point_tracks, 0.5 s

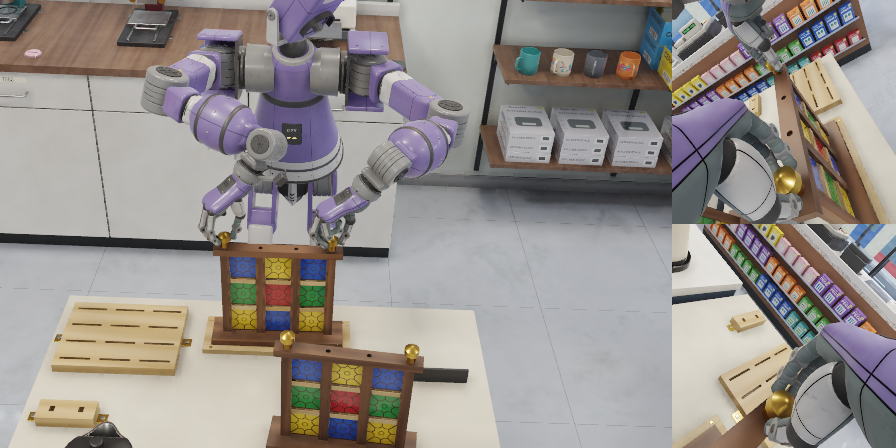R -239 26 1793, -4 82 58, -90 22 -37, 22, tips 15 28 124, 24 65 125, 6 64 125, -11 43 56. L -7 35 1799, -5 81 58, 98 -8 19, 22, tips 14 -29 124, 24 -65 125, 6 -66 125, -10 -43 56. Base. Camera 1367, 5 -81 -58
0: (221.5, 188.2, 1.724)
1: (232.7, 233.1, 1.801)
2: (214.0, 237.5, 1.785)
3: (0.015, 0.028, 0.124)
4: (0.024, 0.065, 0.125)
5: (0.006, 0.064, 0.125)
6: (-0.011, 0.043, 0.056)
10: (334.4, 192.5, 1.729)
11: (341.3, 238.3, 1.803)
12: (322.1, 239.9, 1.795)
13: (0.014, -0.029, 0.124)
14: (0.024, -0.065, 0.125)
15: (0.006, -0.066, 0.125)
16: (-0.010, -0.043, 0.056)
base: (0.000, 0.000, 0.000)

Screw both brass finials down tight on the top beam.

0: (221.2, 188.3, 1.722)
1: (228.7, 229.1, 1.811)
2: (217.3, 241.5, 1.773)
3: (0.015, 0.024, 0.123)
4: (0.024, 0.069, 0.125)
5: (0.007, 0.068, 0.125)
6: (-0.011, 0.042, 0.056)
10: (334.2, 192.1, 1.729)
11: (338.9, 233.6, 1.815)
12: (324.8, 244.2, 1.782)
13: (0.015, -0.024, 0.124)
14: (0.024, -0.070, 0.125)
15: (0.006, -0.069, 0.125)
16: (-0.010, -0.042, 0.056)
